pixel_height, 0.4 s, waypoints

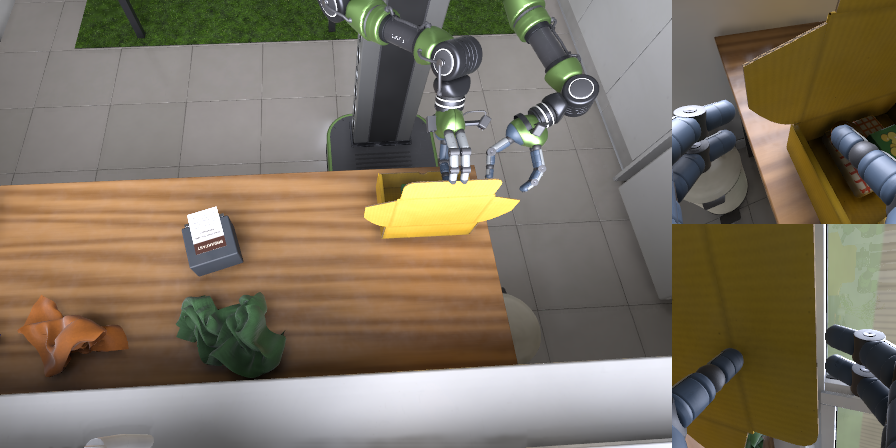R 249 757 437, 6 37 -93, 2 -93 -37, 57, tips 0 -38 145, 12 37 147, -12 36 146. L 412 855 492, -33 50 -80, -92 0 38, 67, tips 0 43 145, 12 -42 146, -12 -42 147. Base. Camera 1040, 1 92 40, 100 -1 0

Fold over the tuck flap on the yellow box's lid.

R446179255463500498501t500500500i500500500m500500500 L507178185500500500501t500500500i500500500m500500500 B500500500
